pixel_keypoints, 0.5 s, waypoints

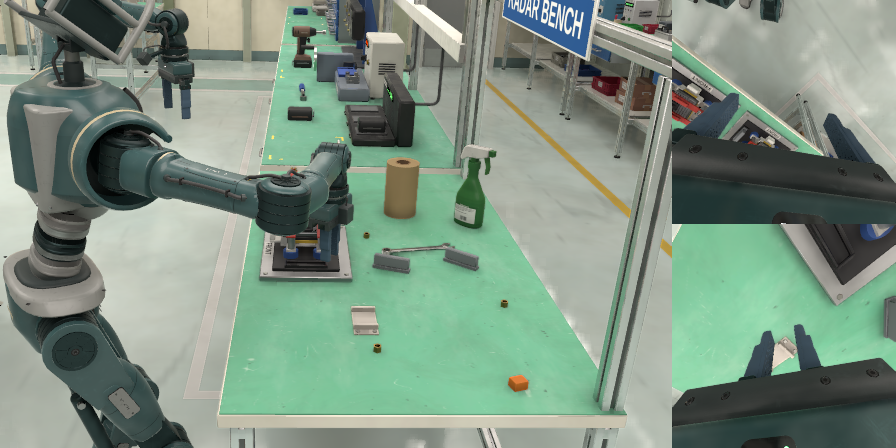R -13 60 1544, -3 92 39, 44 -34 83, 27. L -396 -288 1820, -3 92 39, -53 -34 77, 110. Base. Camera 1619, 3 -92 -39

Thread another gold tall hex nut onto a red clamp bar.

R545544397542638397542620403 L339254500 B500500500
